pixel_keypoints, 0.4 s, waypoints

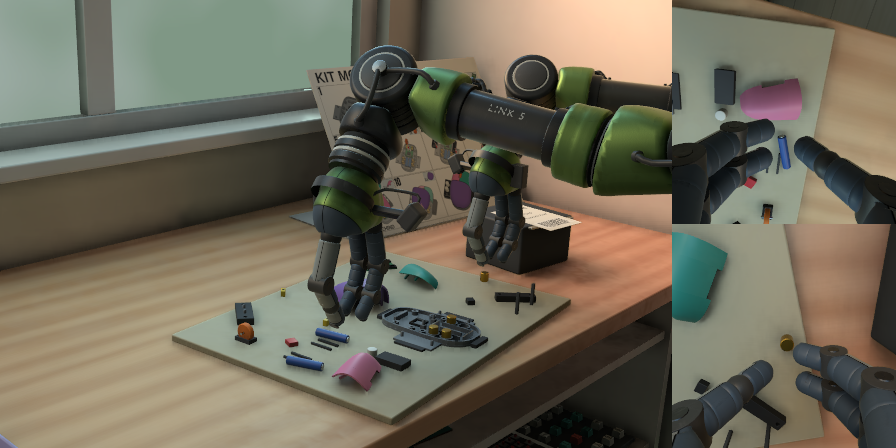R 217 39 1298, -3 96 28, 70 -18 69, 15, tips 0 -17 146, 12 15 147, -12 15 147. L 10 89 982, -3 96 28, -58 22 -79, 14, tips 0 16 146, 12 -15 147, -12 -15 147. Base. Camera 457, 3 -96 -29

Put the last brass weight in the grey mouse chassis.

R658442508645568510657560508t500500500i500500500m500500500 L512461500498631498518615502t500500500i500500500m500500500 B500500500
